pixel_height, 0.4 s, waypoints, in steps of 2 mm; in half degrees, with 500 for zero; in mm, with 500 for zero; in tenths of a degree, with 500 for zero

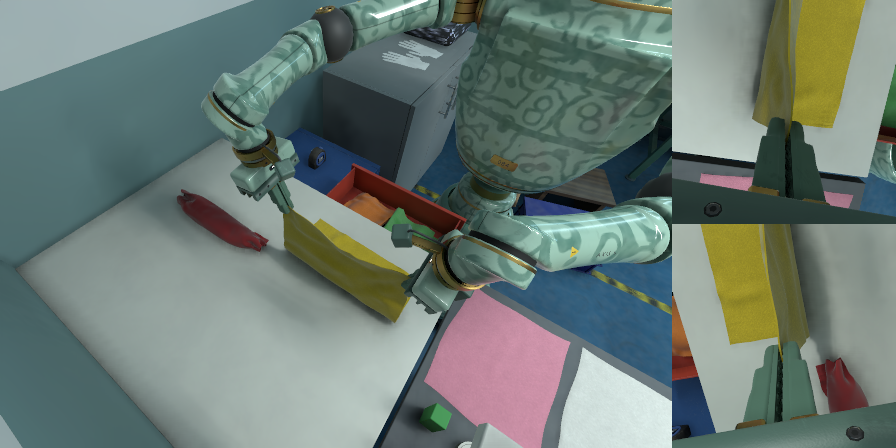R -82 454 390, 26 97 -5, -57 11 -81, 2. L 145 464 232, -20 94 27, 59 -10 80, 2. Base. Camera 1405, 3 79 61, 100 -4 0

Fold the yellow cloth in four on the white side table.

R285204476500500500501 L410281471500500500501 B500500500
